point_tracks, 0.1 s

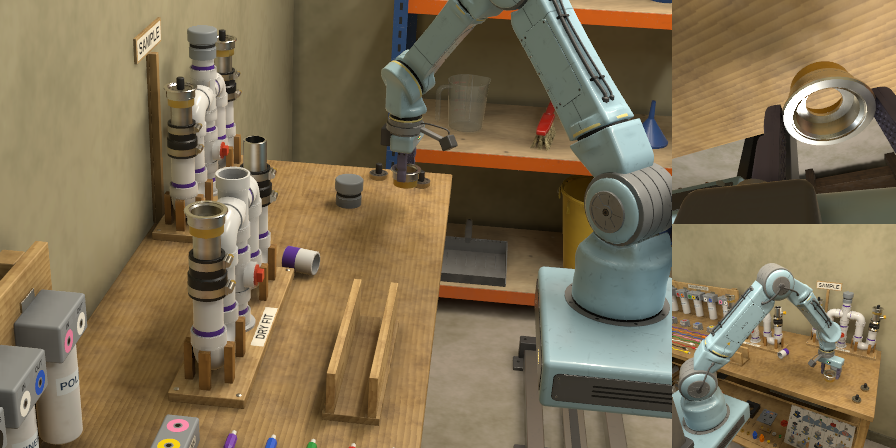R 127 -95 2147, -3 91 42, 30 -39 87, 58. Base. Camera 903, 3 -91 -42
0: (404.9, 114.1, 2.096)
1: (396.2, 180.8, 2.113)
2: (406.4, 166.4, 2.180)
base: (0.000, 0.000, 0.000)

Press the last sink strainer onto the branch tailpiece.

0: (391.6, 103.5, 2.051)
1: (383.7, 170.2, 2.074)
2: (392.8, 158.6, 2.128)
